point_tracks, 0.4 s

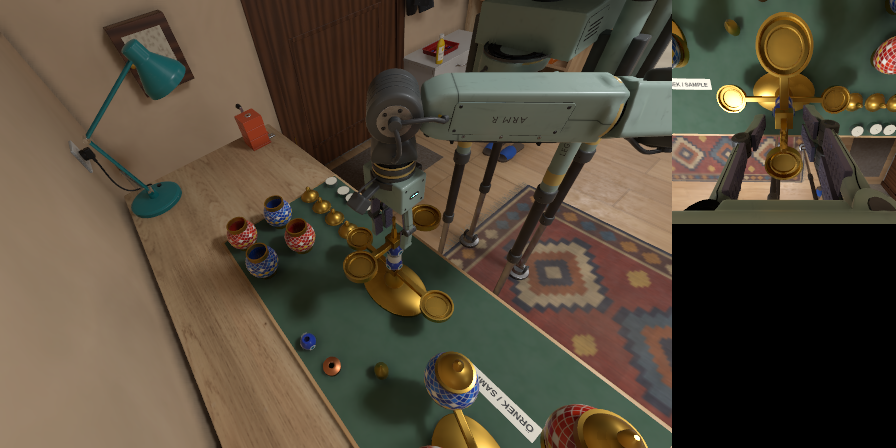R 106 13 566, 14 65 75, -61 -54 58, 47. Base. Camera 664, -14 -65 -75
0: (392.6, 181.2, 0.476)
1: (406.1, 240.4, 0.546)
2: (380.1, 220.2, 0.585)
base: (0.000, 0.000, 0.000)

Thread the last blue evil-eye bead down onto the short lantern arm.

0: (360.4, 181.0, 0.434)
1: (382.2, 242.4, 0.508)
2: (350.7, 225.2, 0.541)
